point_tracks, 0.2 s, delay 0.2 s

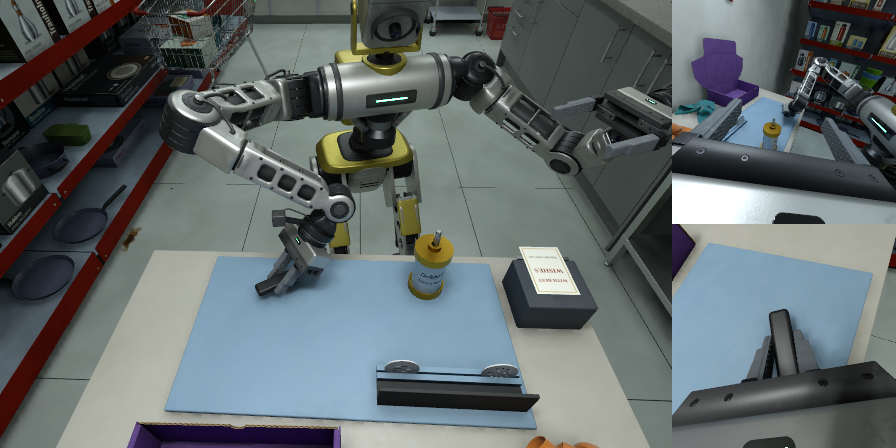R -119 118 773, -58 76 30, -49 -62 62, 27. L 392 -148 598, -96 25 -12, -26 -67 70, 110. Base. Camera 660, -2 -70 -71
0: (310.0, 237.1, 0.737)
1: (281.3, 289.4, 0.758)
2: (272.2, 272.9, 0.787)
10: (649.7, 112.9, 0.612)
11: (556.5, 110.2, 0.643)
12: (616.1, 151.0, 0.552)
base: (0.000, 0.000, 0.000)

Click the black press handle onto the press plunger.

0: (311.5, 232.3, 0.728)
1: (281.5, 281.4, 0.758)
2: (277.2, 274.4, 0.770)
